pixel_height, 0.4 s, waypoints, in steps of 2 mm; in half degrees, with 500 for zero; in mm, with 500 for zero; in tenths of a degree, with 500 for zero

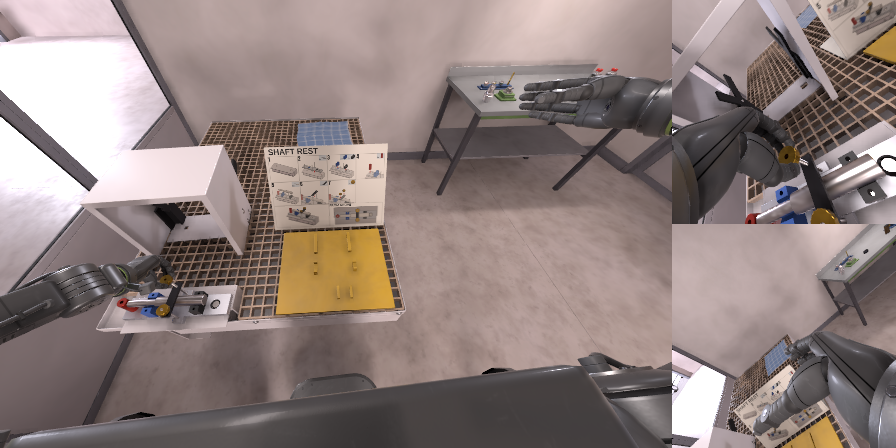R 302 145 362, -89 21 40, 44 24 87, 81, tips 13 -10 103, 18 89 104, 3 90 105, -11 90 102, -24 88 86. L -439 543 245, 0 100 0, 17 0 -99, 19, tips 12 -22 104, 21 -52 106, 5 -54 105, -8 -36 47, -18 -35 43. Base. Camera 1599, 0 79 62, 100 0 0

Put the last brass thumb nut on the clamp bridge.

R535093727500500500500 L169280522500500501485t502479493i498511496m500511496r500500500l500500500 B500500500
